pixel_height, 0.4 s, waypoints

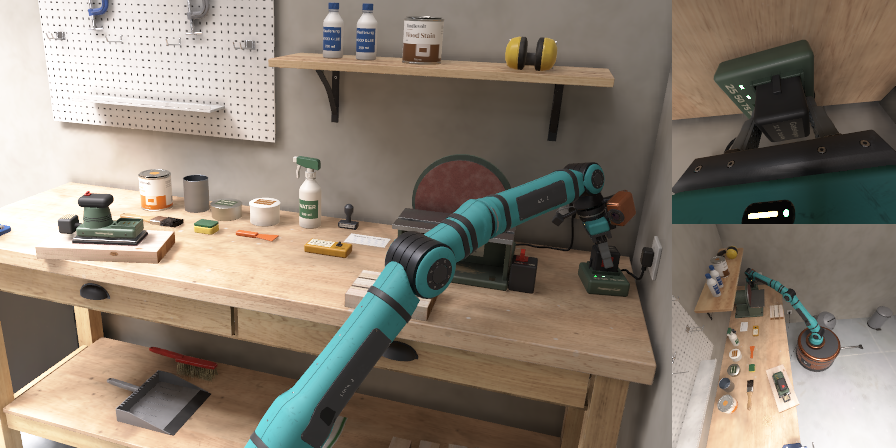R 712 624 1509, 38 92 -6, 15 0 99, 57. Camera 698, 1 34 94, 100 -2 0

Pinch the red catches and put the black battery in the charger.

R604257074500499501519
